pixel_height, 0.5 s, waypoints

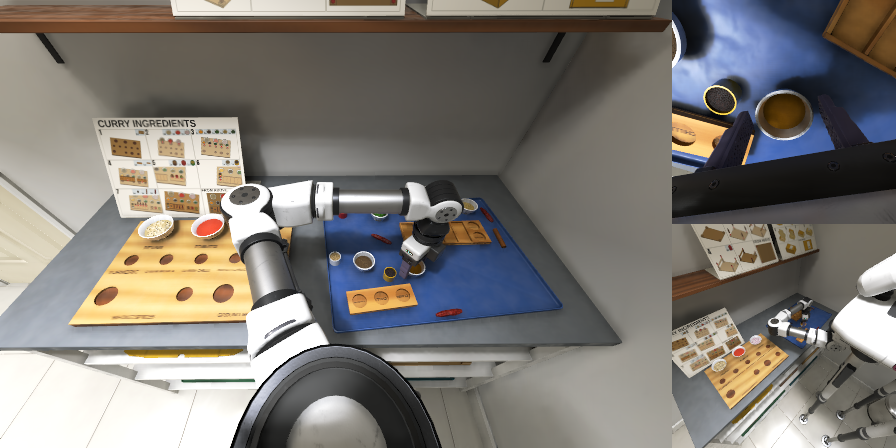R 203 540 344, 0 100 0, 76 0 65, 71. Base. Head 0 48. Camera 578, 0 74 67, 100 0 0

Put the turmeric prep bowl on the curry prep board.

R412265033500500500481 B500500500 E499500
